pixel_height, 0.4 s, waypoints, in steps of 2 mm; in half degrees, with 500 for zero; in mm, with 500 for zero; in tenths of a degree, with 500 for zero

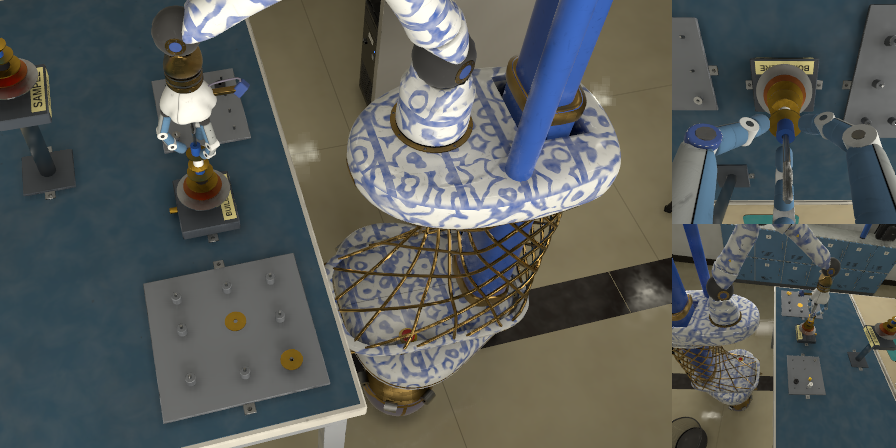R -215 1040 900, -1 100 -1, -25 -1 -97, 32, tips 0 -24 146, 21 12 146, -20 12 146. Base. Camera 2028, 3 82 58, 100 -3 0

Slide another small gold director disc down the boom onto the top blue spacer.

R191120524500500500515t500493500i507503500m493504500 B500500500
